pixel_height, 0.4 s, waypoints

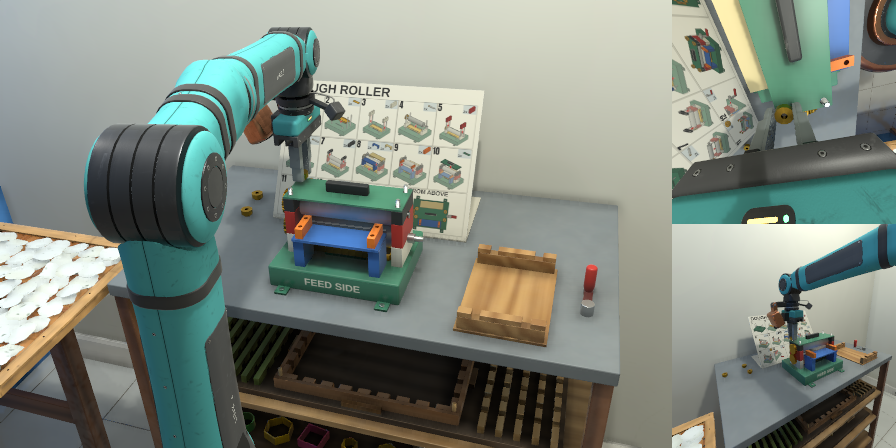R -94 555 1151, 0 100 0, -35 0 -94, 24. Base. Camera 737, -3 50 86, 100 5 0

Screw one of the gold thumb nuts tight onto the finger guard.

R301171181501608499490 B500500500
